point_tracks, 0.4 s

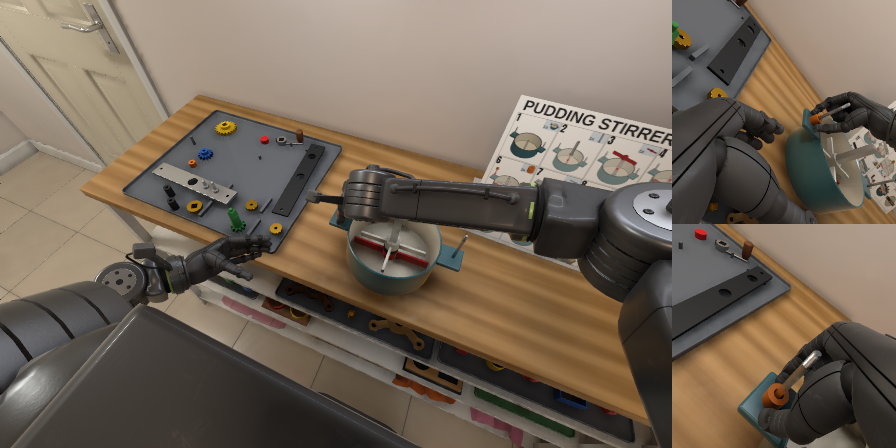R 11 -22 617, -25 55 80, 19 -78 59, 13, tips 13 21 104, 13 57 105, 6 38 54, -9 35 47, -19 35 43. L -140 58 524, 99 12 -5, -10 54 -84, 81, tips 13 10 103, 18 -89 104, 3 -90 105, -11 -90 102, -24 -88 86. Base. Camera 584, 0 -59 -81
0: (358.3, 173.1, 0.521)
1: (339.0, 218.5, 0.607)
2: (341.9, 206.3, 0.627)
3: (0.013, 0.021, 0.104)
4: (0.013, 0.057, 0.105)
5: (0.006, 0.038, 0.054)
6: (-0.009, 0.035, 0.047)
7: (-0.019, 0.035, 0.043)
10: (190.2, 247.5, 0.529)
11: (245.9, 275.4, 0.482)
12: (264.6, 239.2, 0.566)
13: (0.013, 0.010, 0.103)
14: (0.018, -0.089, 0.104)
15: (0.003, -0.090, 0.105)
16: (-0.011, -0.090, 0.102)
17: (-0.024, -0.088, 0.086)
base: (0.000, 0.000, 0.000)

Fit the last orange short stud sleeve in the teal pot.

0: (358.4, 170.2, 0.515)
1: (338.7, 217.1, 0.601)
2: (342.0, 203.6, 0.622)
3: (0.013, 0.020, 0.104)
4: (0.013, 0.060, 0.106)
5: (0.005, 0.037, 0.062)
6: (-0.009, 0.034, 0.053)
7: (-0.018, 0.033, 0.048)
10: (190.2, 247.3, 0.530)
11: (245.8, 275.2, 0.482)
12: (264.6, 239.1, 0.566)
